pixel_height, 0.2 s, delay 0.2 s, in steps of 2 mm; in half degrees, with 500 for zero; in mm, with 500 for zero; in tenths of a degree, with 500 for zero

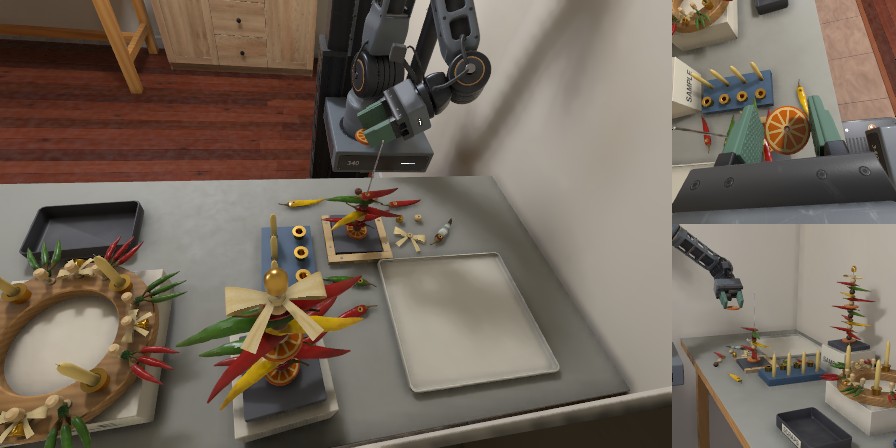R 109 344 508, -82 55 -14, -16 1 99, 48. Base. Camera 1392, 10 78 61, 99 -13 0

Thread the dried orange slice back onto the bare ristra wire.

R395106566500482501499 B500500500
